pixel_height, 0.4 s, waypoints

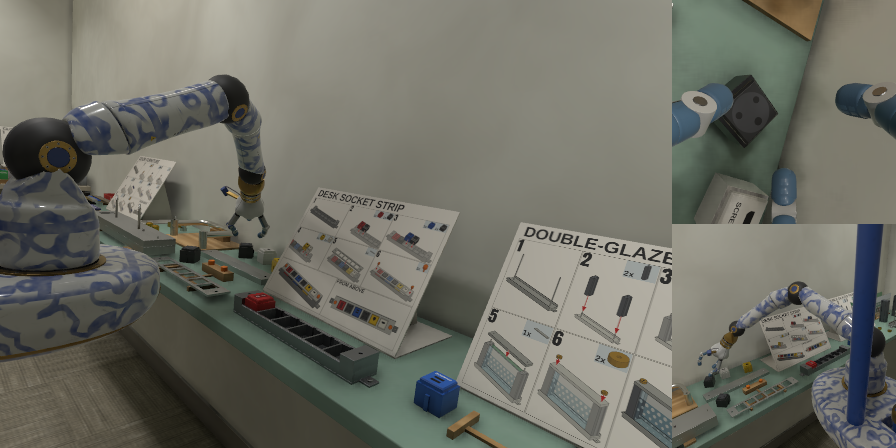R -258 239 1347, -12 75 65, 78 -33 53, 70, tips 0 -43 147, 37 22 147, -38 22 147. Base. Camera 338, 2 15 99, 99 -10 0

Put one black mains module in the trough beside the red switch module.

R246241047500500500501t500501500i500500500m500500500 B500500500
